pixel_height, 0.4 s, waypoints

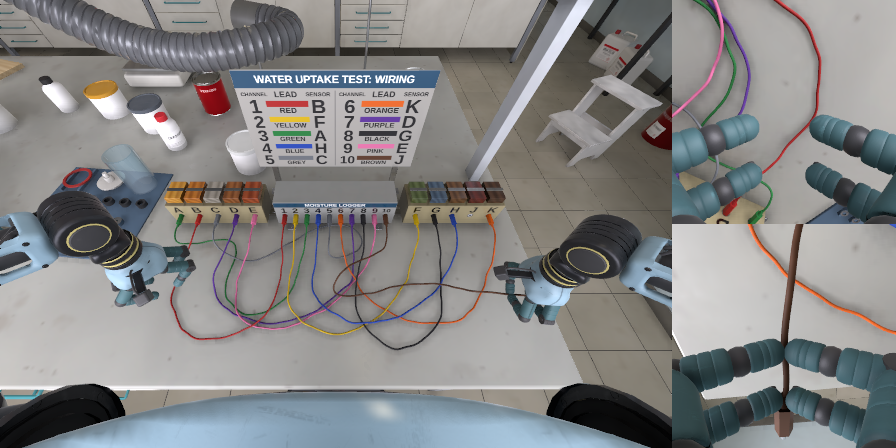R 371 539 178, 6 100 0, 11 -1 99, 0, tips 19 -7 109, 19 8 109, -19 9 109, -19 -9 109. L -337 512 196, 0 100 0, -82 0 -57, 28, tips 19 22 109, 19 -22 109, -19 -22 109, -19 22 109. Base. Head 0 56. Camera 644, 0 83 56, 100 0 0

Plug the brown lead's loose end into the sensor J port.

R515285119500465497500t500503498i500495497m500495498r500505498 L167283131t500500500i500500500m500500500r500500500 B500500500
